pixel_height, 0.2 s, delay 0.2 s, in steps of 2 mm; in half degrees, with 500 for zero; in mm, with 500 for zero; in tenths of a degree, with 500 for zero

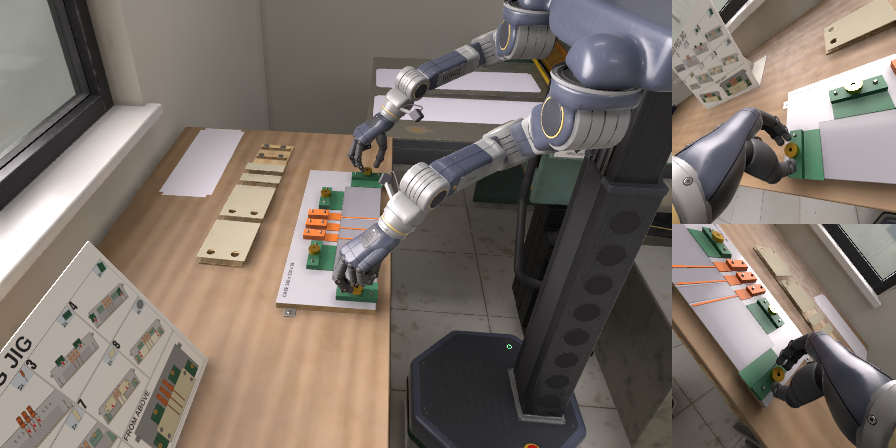R 93 698 1203, 1 100 0, -96 1 -29, 27, tips 15 26 124, 24 68 125, 6 68 125, -10 42 58, -22 41 53. L 50 698 746, 1 100 1, 94 -1 34, 28, tips 14 -26 124, 24 -68 125, 7 -69 126, -10 -42 60, -22 -41 54. Base. Camera 1578, 0 60 80, 100 -1 0

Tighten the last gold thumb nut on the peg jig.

R367163441499445500501t500500500i499500500m501500500r500499506l500499505 L357280440499429499499t500500500i500500500m500500500r500502505l501502504 B500500500
